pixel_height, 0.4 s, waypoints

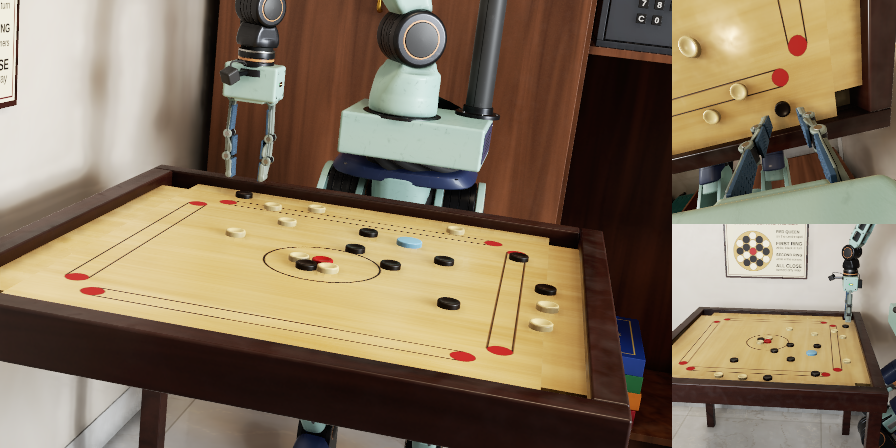R -119 374 1798, 0 100 0, -98 0 21, 45. Base. Camera 428, 3 25 97, 99 -11 0

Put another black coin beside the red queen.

R245183023499501501500 B500500500
